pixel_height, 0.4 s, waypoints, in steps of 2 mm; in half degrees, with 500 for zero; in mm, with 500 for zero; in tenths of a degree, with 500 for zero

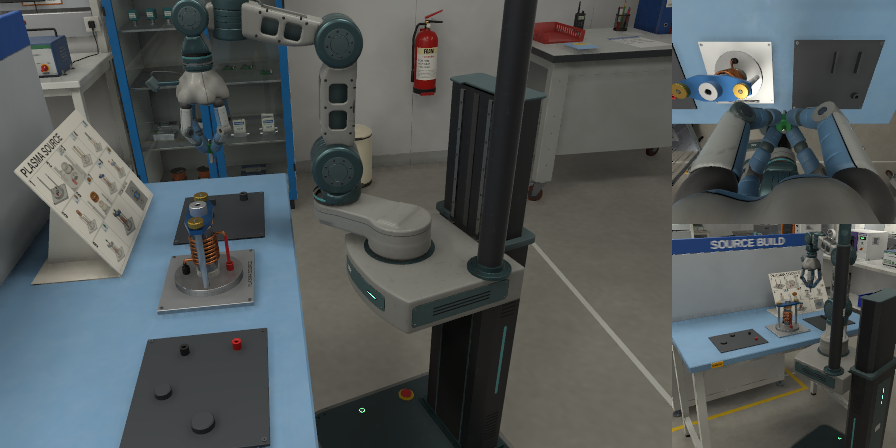R -285 410 1142, 0 100 0, 61 0 79, 15, tips 0 -17 157, 17 0 157, 0 17 157, -17 0 156. Base. Camera 1552, -1 47 88, 100 3 0

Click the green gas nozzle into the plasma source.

R193159576500500500485t500514493i478500488m500477487r521500488 B500500500
